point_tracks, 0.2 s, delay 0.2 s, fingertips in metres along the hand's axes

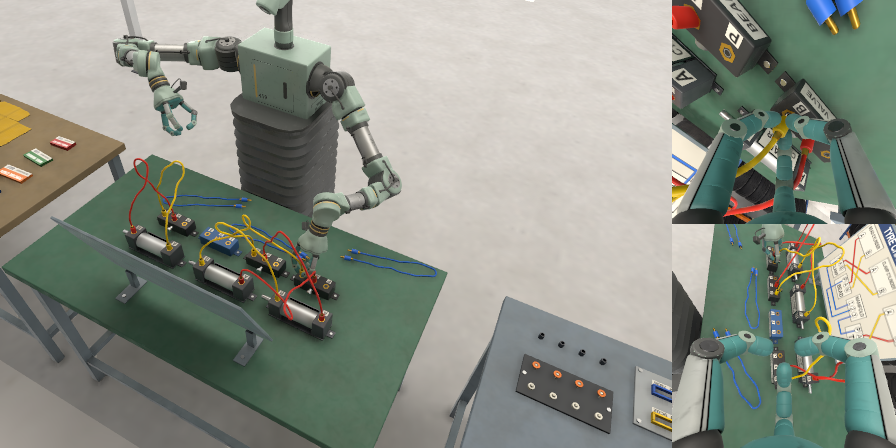R -489 -296 1492, 45 89 6, -78 42 -46, 27, tips 0 -22 133, 18 11 133, -18 11 133. L -106 149 1486, -33 84 43, 57 -18 80, 9, tips 0 11 144, 12 -6 146, -12 -6 146. Base. Camera 1234, 6 -70 -71
0: (165.1, 96.6, 1.485)
1: (189.3, 128.3, 1.503)
2: (175.7, 133.1, 1.481)
3 thumb: (0.000, -0.022, 0.133)
4 index: (0.018, 0.011, 0.133)
5 middle: (-0.018, 0.011, 0.133)
10: (313.7, 238.8, 1.435)
11: (304.8, 268.6, 1.498)
12: (299.1, 271.0, 1.475)
13 thumb: (0.000, 0.011, 0.144)
14 index: (0.012, -0.006, 0.146)
15 middle: (-0.012, -0.006, 0.146)
base: (0.000, 0.000, 0.000)

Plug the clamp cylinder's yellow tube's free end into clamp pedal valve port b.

0: (165.1, 96.7, 1.484)
1: (189.3, 128.3, 1.502)
2: (175.8, 133.1, 1.481)
3 thumb: (0.000, -0.021, 0.133)
10: (313.8, 241.6, 1.445)
11: (306.3, 270.5, 1.514)
12: (298.0, 274.0, 1.480)
13 thumb: (0.000, -0.011, 0.129)
14 index: (-0.021, 0.013, 0.118)
15 middle: (0.020, 0.012, 0.119)
